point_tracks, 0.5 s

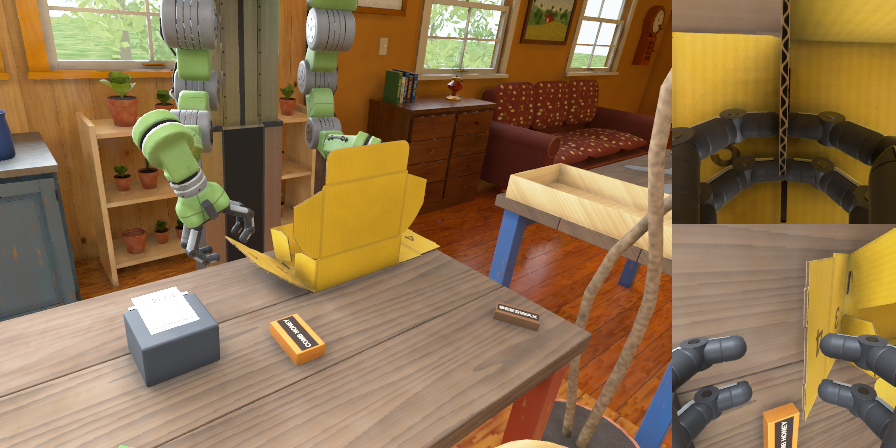R -214 47 901, 28 74 61, 75 -56 34, 47, tips 18 -32 131, 18 31 131, -18 32 130, -18 -31 130. L 105 65 1160, 14 98 15, -79 20 -57, 0, tips 19 6 128, 18 -9 128, -18 -5 129, -18 5 129. Base. Camera 538, 7 -91 -41
0: (199.2, 200.1, 0.828)
1: (212.8, 256.9, 0.890)
2: (241.0, 237.2, 0.913)
3: (0.018, -0.032, 0.131)
4: (0.018, 0.031, 0.131)
5: (-0.018, 0.032, 0.130)
6: (-0.018, -0.031, 0.130)
10: (370.3, 202.0, 1.142)
11: (373.3, 249.4, 1.154)
12: (379.1, 247.6, 1.165)
13: (0.019, 0.006, 0.128)
14: (0.018, -0.009, 0.128)
15: (-0.018, -0.005, 0.129)
16: (-0.018, 0.005, 0.129)
base: (0.000, 0.000, 0.000)

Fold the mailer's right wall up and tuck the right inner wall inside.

0: (182.6, 230.5, 0.843)
1: (194.2, 285.4, 0.902)
2: (223.3, 266.2, 0.927)
4: (0.018, 0.032, 0.131)
6: (-0.018, -0.032, 0.130)
10: (369.1, 210.0, 1.153)
11: (371.2, 256.6, 1.168)
12: (377.0, 254.8, 1.179)
13: (0.019, -0.009, 0.118)
14: (0.018, 0.018, 0.111)
15: (-0.018, 0.018, 0.111)
16: (-0.018, -0.018, 0.110)
